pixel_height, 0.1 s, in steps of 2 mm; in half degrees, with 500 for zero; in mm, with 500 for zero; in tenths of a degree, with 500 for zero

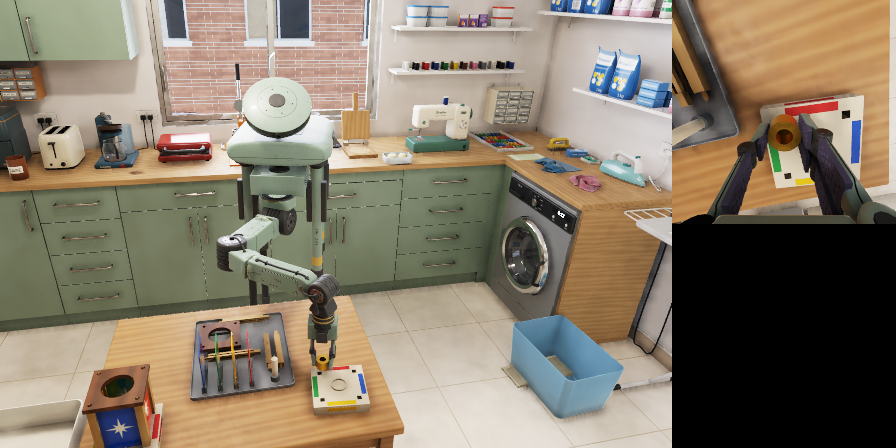R -21 974 1099, -1 100 1, 100 1 -4, 36. Base. Camera 1803, 1 43 90, 100 -2 0

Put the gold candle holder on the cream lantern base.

R332367415499500500466
